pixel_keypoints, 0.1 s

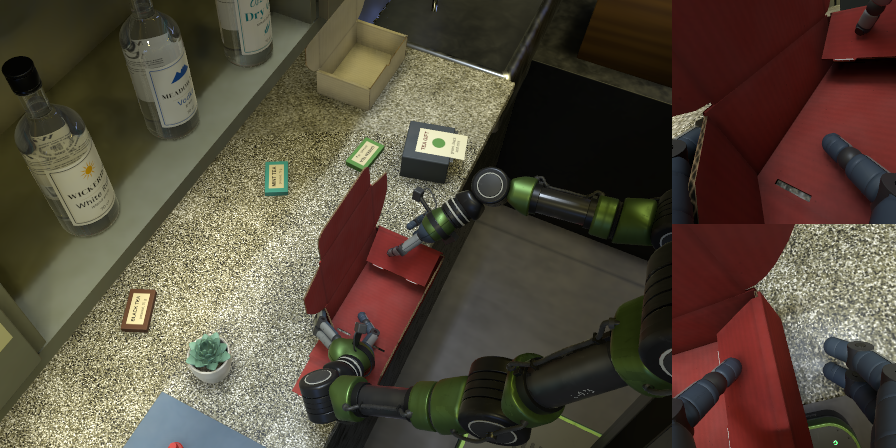R 148 34 1478, -51 30 81, 60 -54 59, 69, tips 0 -45 145, 12 41 147, -12 41 147. L 15 187 1411, -13 -57 81, 94 19 28, 65, tips 0 41 145, 12 -40 146, -12 -40 146. Base. Camera 1287, 0 -58 -82

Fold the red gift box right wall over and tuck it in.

R597499504553539507571503502t500504500i500499500m500499500 L517701504528644505487633503t500510500i500504500m500500500 B500500500
